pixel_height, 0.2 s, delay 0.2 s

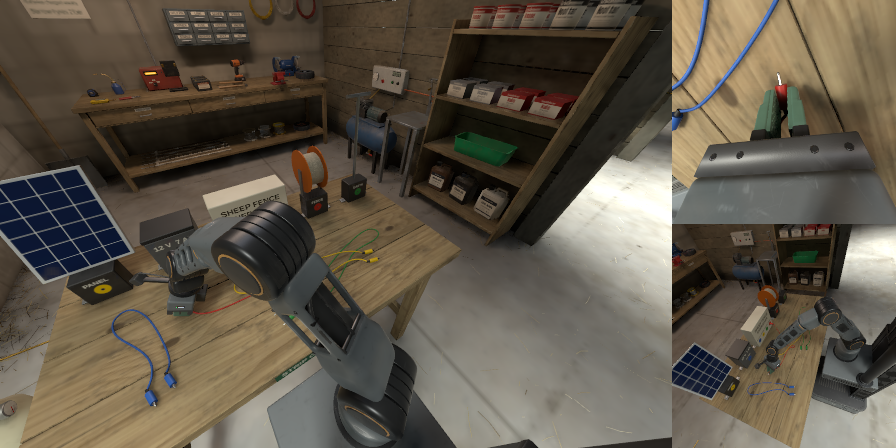R -414 575 302, -41 90 -10, -24 0 97, 12. Base. Camera 601, 0 66 75, 100 0 0

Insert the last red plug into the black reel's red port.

R199284067500518500488 B500500500
